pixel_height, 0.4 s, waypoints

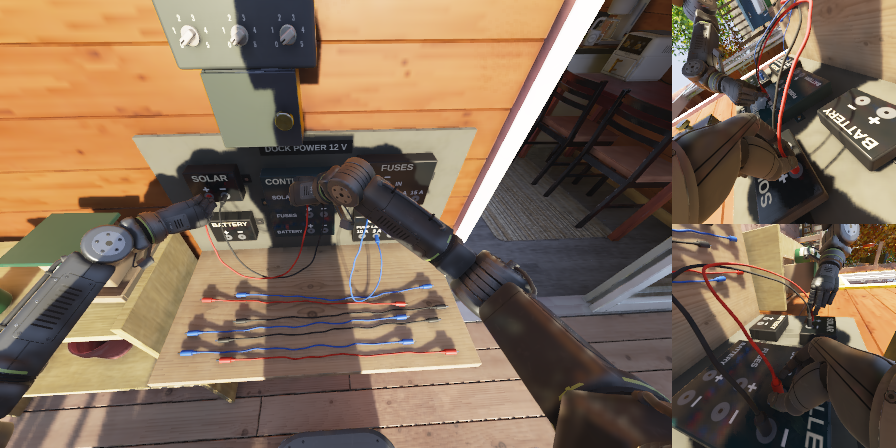R -74 401 475, -4 72 70, -100 0 -5, 12, tips 12 22 105, 13 57 105, 5 37 62, -9 34 56, -18 32 50. L -315 394 450, -5 24 97, -100 -1 -5, 0, tips 16 -35 104, 18 -45 105, 1 -46 105, -8 -35 54, -18 -33 49. Base. Camera 654, 0 71 70, 100 0 0

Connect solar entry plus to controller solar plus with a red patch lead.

R305200252500500500499t500500500i500500500m500500500r500500500l500500499 L204205259500500500500t487502499i499505497m504513492r500500500l500500500 B500500499
